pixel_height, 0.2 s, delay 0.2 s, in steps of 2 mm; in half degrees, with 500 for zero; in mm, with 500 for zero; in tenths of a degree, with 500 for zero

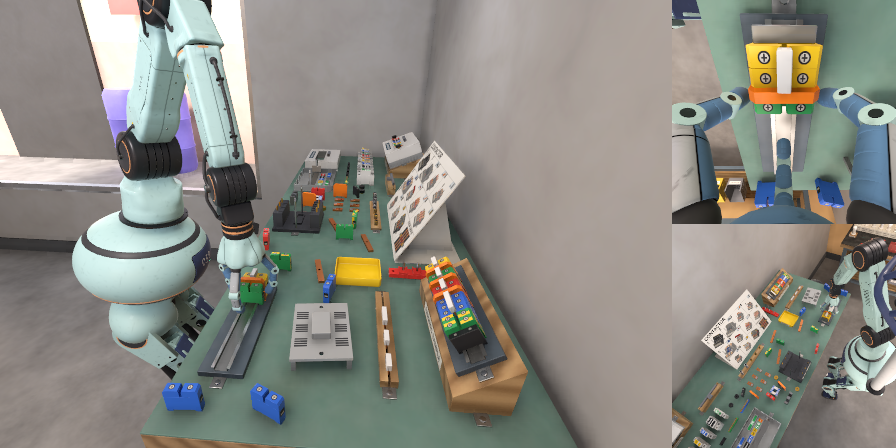R -187 452 576, 1 100 1, 83 0 -56, 74, tips 0 -46 147, 39 23 146, -38 21 146. Base. Camera 1328, 1 44 90, 100 -1 0

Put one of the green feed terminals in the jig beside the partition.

R246291441499500500501t500500500i500500500m498501500 B500500500
